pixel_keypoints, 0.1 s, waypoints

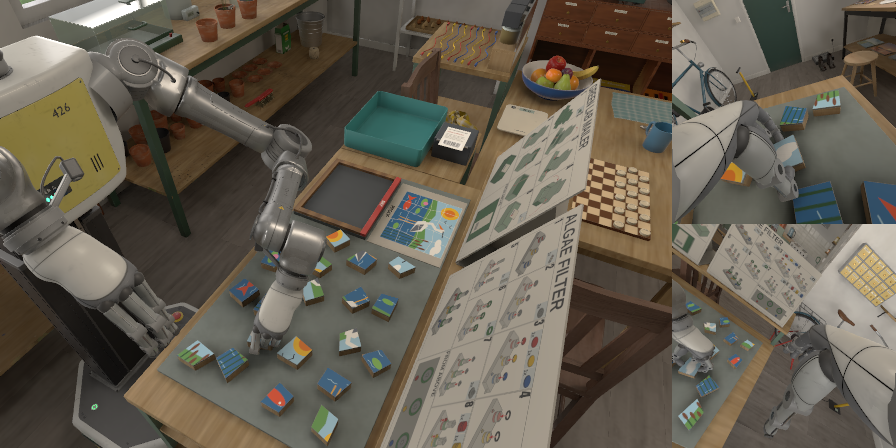R -275 122 573, -1 71 71, 89 33 -32, 104, tips 9 -10 133, 25 112 135, 7 113 135, -11 113 131. L -158 238 901, -28 64 72, 22 -69 69, 25, tips 15 -21 122, 17 -77 123, 7 -47 73, -11 -44 64. Base. Camera 835, 1 -71 -70

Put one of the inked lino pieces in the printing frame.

R263545501265606501332660501 L434618489427651485422669496t501487497i502512496m500500498r500500500 B500500500
